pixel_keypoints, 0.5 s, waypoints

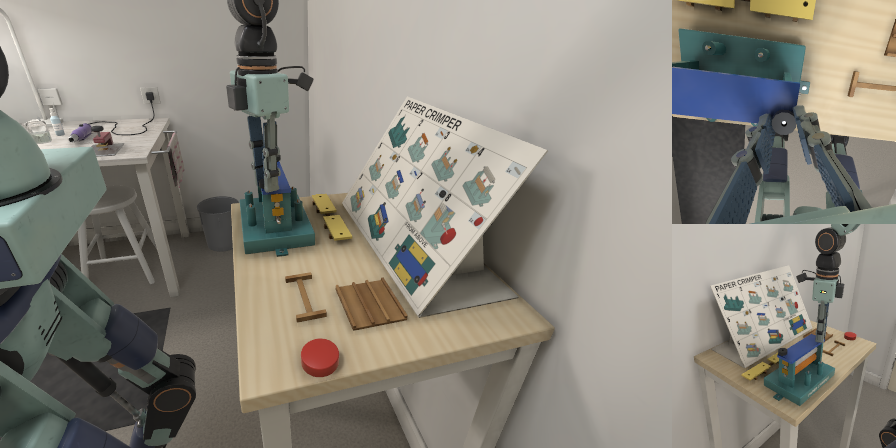R -132 -89 658, -2 87 49, 62 39 -68, 26. Base. Camera 399, 2 -87 -49

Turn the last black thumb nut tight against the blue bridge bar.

R425331500422421508438436492 B500500500
